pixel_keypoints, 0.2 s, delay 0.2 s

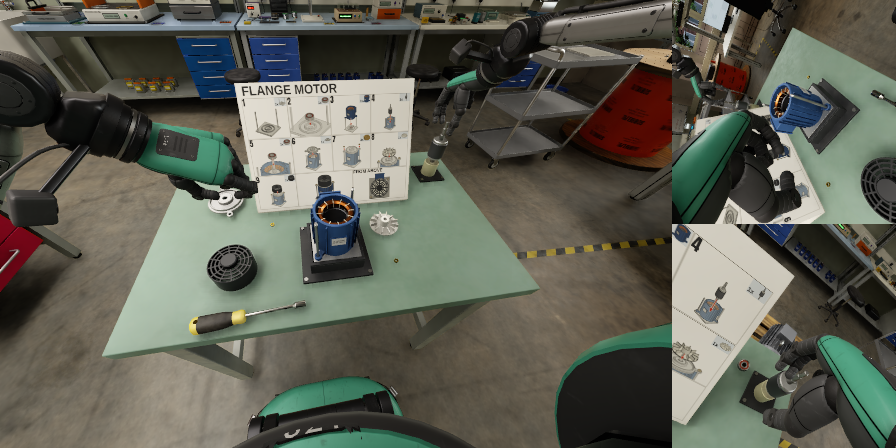R 282 -259 579, -4 64 76, -12 -76 64, 47, tips 15 15 126, 25 79 127, 7 76 126, -10 40 66, -21 39 59. L -178 -46 377, -5 31 95, -100 4 -6, 12, tips 17 -28 106, 18 -66 108, 7 -44 74, -10 -40 66, -21 -39 60. Base. Head -9 42. Camera 482, 2 -64 -77

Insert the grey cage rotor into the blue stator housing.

R633263538616353526605331540t500493499i498507499m500509499r500500500l500500500 L353394499t500501501i500499500m500500500l501500499 B500500500
